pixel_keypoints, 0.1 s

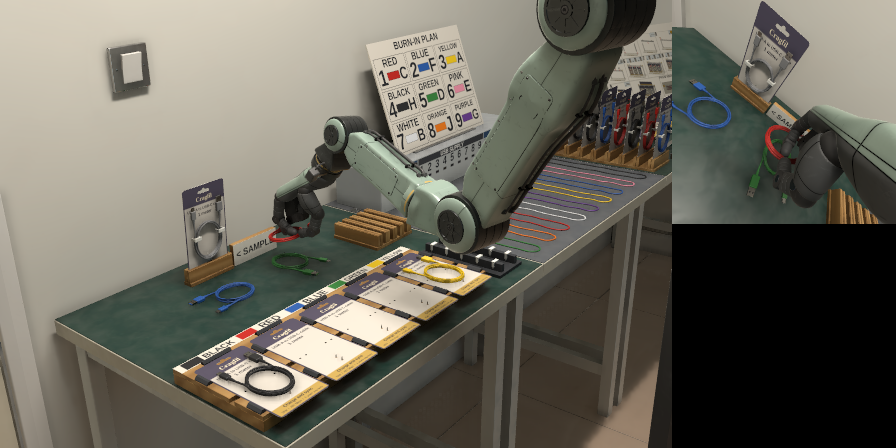R -76 28 1635, 6 94 34, -80 -16 58, 0, tips 22 44 128, 27 66 131, 8 54 76, -13 51 67. Base. Camera 679, -4 -93 -37

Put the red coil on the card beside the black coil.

R462449472473534470462531471t501509495i501490494m500499501r500500500 B500500500
